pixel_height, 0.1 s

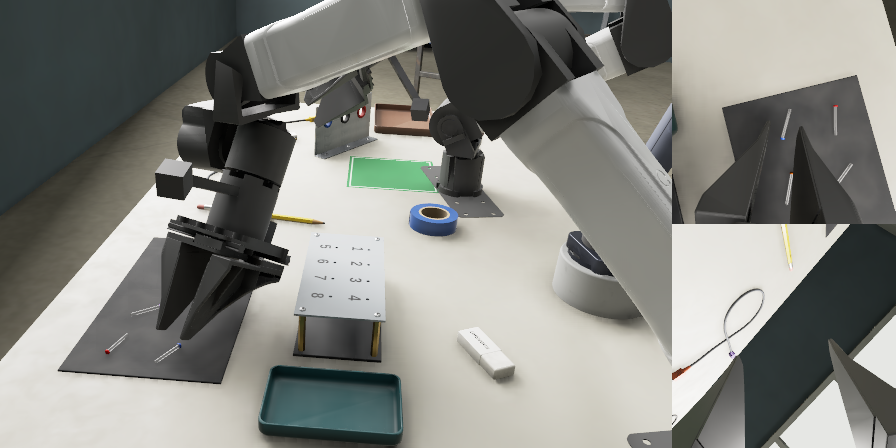R -14 229 838, -83 51 -22, -17 -61 -78, 75. L -125 319 447, -26 84 -48, -88 0 47, 24. Camera 350, 2 43 90, 100 -5 0

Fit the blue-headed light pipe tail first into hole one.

L175322030500500500490
